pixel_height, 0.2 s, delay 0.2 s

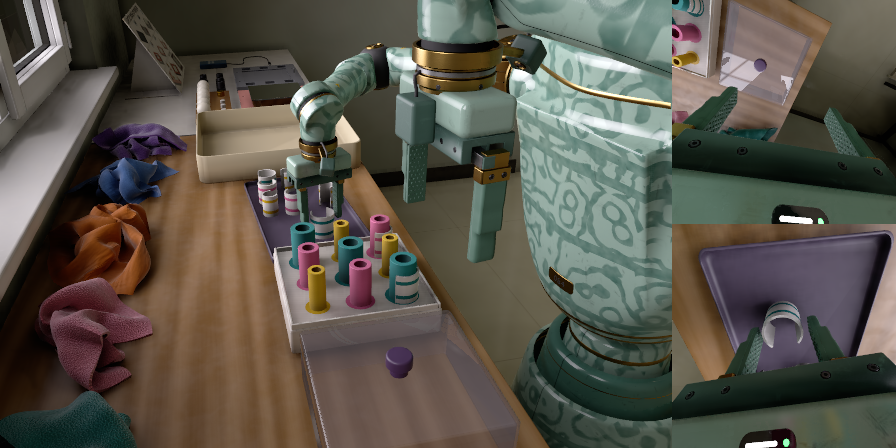R -40 506 993, 0 100 1, -91 1 -42, 57. L 93 243 469, 0 100 0, 34 0 -94, 110. Base. Camera 552, -1 47 88, 100 2 0

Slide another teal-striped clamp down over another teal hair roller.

R320213046500499500483 L444214309 B500500500
